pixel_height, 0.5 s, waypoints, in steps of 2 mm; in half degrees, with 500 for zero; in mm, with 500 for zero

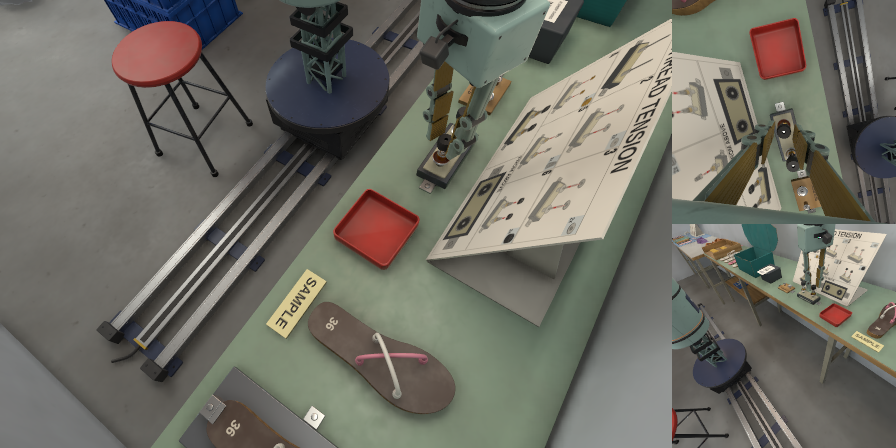R 144 518 426, 0 100 0, -54 0 84, 37. Camera 1381, -6 89 46, 100 7 0

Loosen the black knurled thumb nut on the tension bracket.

R446134431501595500500
